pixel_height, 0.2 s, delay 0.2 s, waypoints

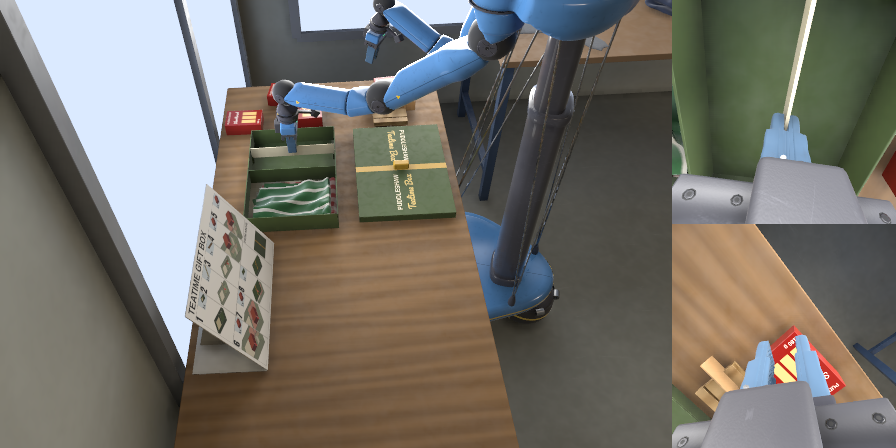R 75 1255 1926, -18 98 10, 45 0 89, 24. L -202 1334 1532, 1 100 0, -1 0 100, 2. Base. Camera 1397, -3 75 67, 100 4 0

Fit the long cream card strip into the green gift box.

R371056142500500500500 L291147060500500501498 B500499500
